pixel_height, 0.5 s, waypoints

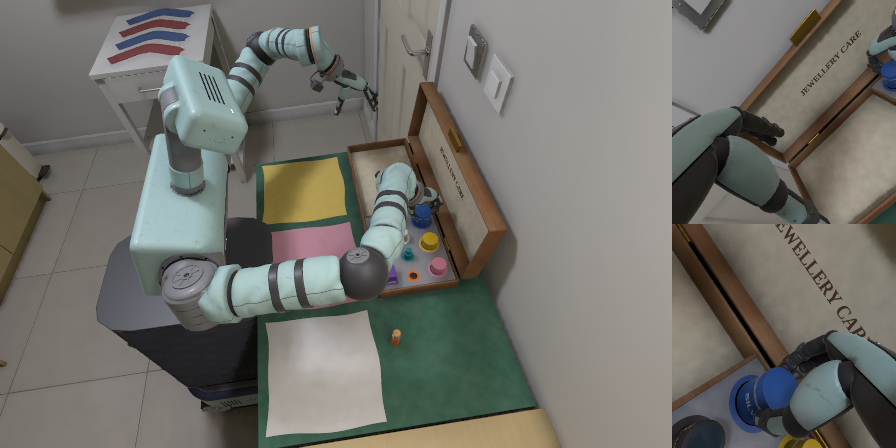R 178 815 641, 1 100 0, 92 -1 38, 38, tips 13 15 105, 18 65 105, 3 65 105. L 10 621 839, 0 100 0, -99 0 -13, 81, tips 13 10 103, 18 -89 104, 3 -90 105. Base. Camera 883, -5 80 60, 100 7 0

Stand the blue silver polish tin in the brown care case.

R421211069500500500485t501514498i500491499m500495499 L355108262500500500500
